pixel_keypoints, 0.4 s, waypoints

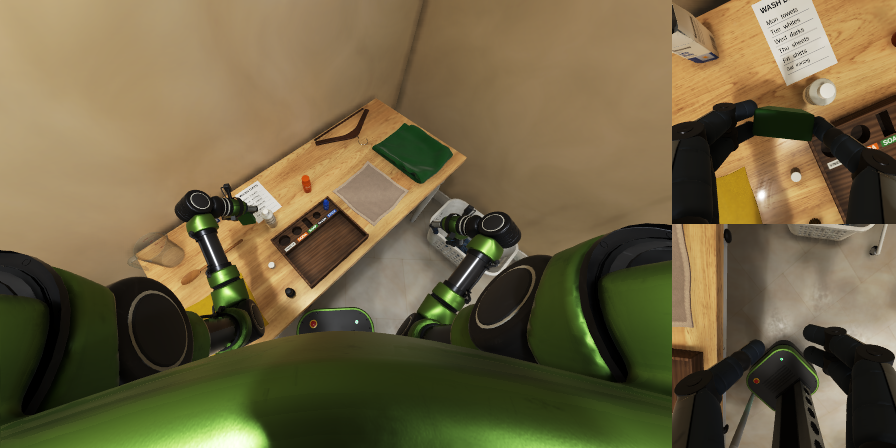R 385 41 802, 12 28 95, 82 52 -25, 36, tips 0 -27 145, 12 26 146, -12 26 146. L -356 -41 855, -13 9 99, 97 -19 15, 49, tips 0 33 145, 12 -33 146, -12 -33 146. Base. Camera 970, 0 -44 -90

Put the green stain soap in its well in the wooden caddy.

R619502500597508502614523498t500499500i500500500m500501500 L429465513448476504435471521t500486497i500511498m500513498 B500500500
